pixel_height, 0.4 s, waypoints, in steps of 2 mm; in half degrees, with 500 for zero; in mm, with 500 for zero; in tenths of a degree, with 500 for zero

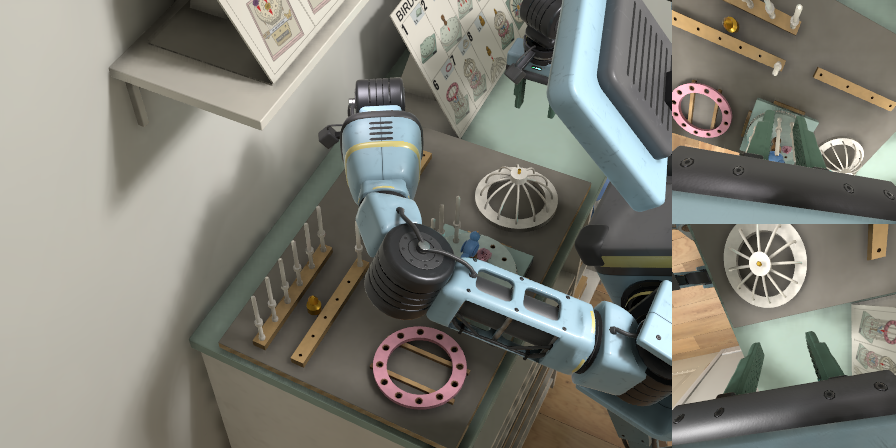R 283 1218 1273, 0 100 0, -88 0 48, 52. L 4 1189 1047, 1 100 -1, 34 0 94, 24. Base. Camera 2196, -5 77 64, 100 6 0

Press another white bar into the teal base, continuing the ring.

R535104489 L356224471500500501500
